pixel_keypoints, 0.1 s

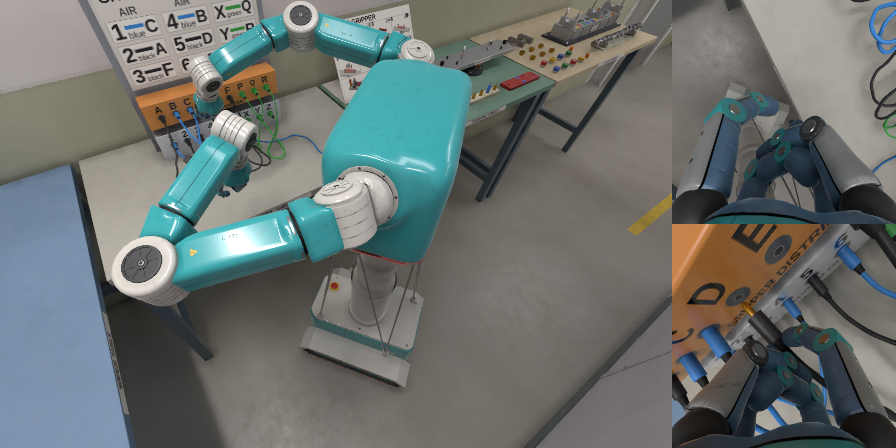R -409 -354 1051, -30 17 94, 45 89 -2, 0, tips 0 18 95, 7 0 122, 0 -16 67, -9 0 121. L -261 -88 809, -30 41 86, -74 -67 6, 0, tips 0 -18 95, 15 0 123, 0 16 67, -15 0 123. Base. Camera 1597, 1 -62 -78

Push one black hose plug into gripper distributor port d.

R371305503t500505489i488500493m500500509r513500492 L397405500t500494490i500500500m500500509r500500500
